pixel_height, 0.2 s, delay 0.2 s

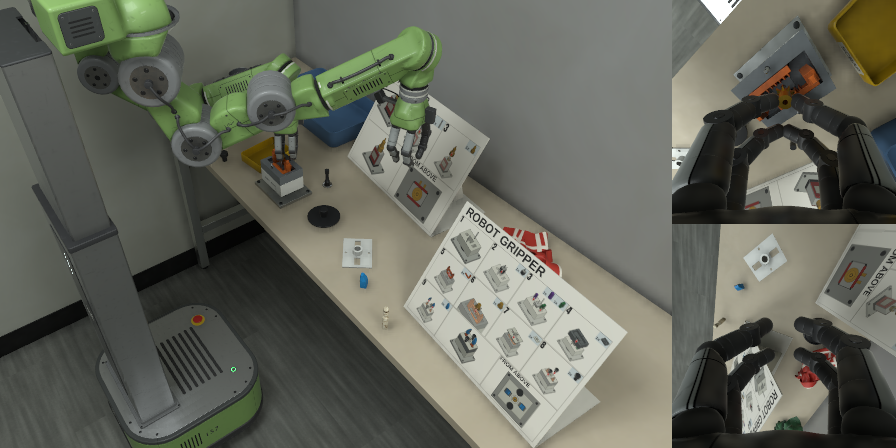R 156 804 1103, 0 100 0, 56 0 83, 21, tips 18 -18 147, 18 18 147, -18 18 147, -18 -18 147. L -140 996 1376, -1 100 2, 5 -2 100, 9, tips 18 13 146, 18 -12 146, -18 -6 146, -18 5 145. Base. Camera 1124, 0 68 74, 100 1 0

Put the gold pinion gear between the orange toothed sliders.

R407154320500500500501i500500500m500499500r500500500 L287157114500500500491t500490496i500515494m500514493r500486493 B500500500
